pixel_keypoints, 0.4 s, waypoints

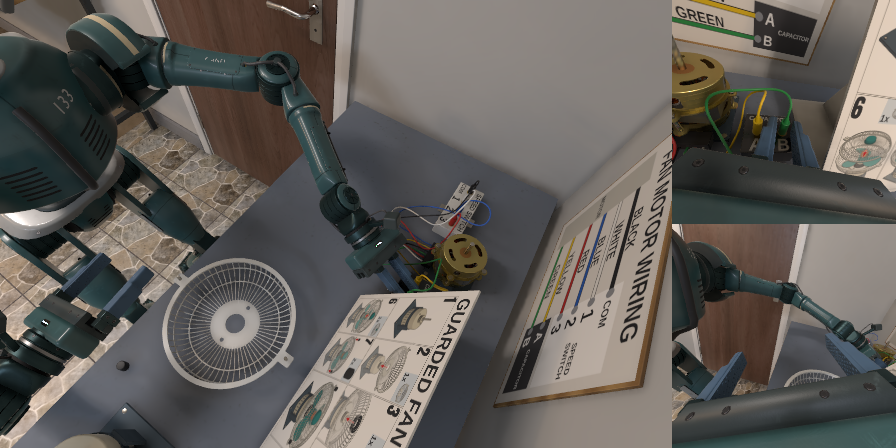R -327 68 529, 42 -73 54, 85 11 -51, 110. L 135 126 667, 61 79 5, -71 57 -41, 20. Base. Camera 687, 4 -51 -86

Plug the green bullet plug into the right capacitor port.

R218672500 L524510499 B500500500
